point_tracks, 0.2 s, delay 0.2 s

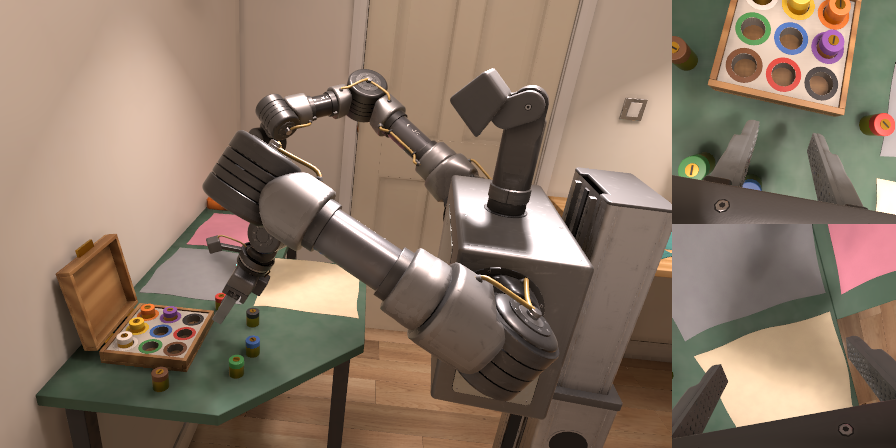R -182 -10 1224, -7 91 40, 20 -38 90, 110. L -227 172 953, -53 76 38, 8 -40 91, 46. Base. Camera 642, 7 -91 -40
0: (265.6, 175.1, 1.177)
1: (256.5, 228.9, 1.166)
2: (273.0, 210.3, 1.283)
10: (250.3, 264.9, 0.908)
11: (227.5, 298.8, 0.984)
12: (217.9, 317.2, 0.923)
base: (0.000, 0.000, 0.000)

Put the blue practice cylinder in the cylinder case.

0: (265.7, 175.0, 1.177)
1: (256.6, 228.7, 1.166)
2: (273.1, 210.1, 1.283)
10: (277.7, 289.9, 0.905)
11: (253.0, 322.4, 0.980)
12: (245.0, 342.3, 0.919)
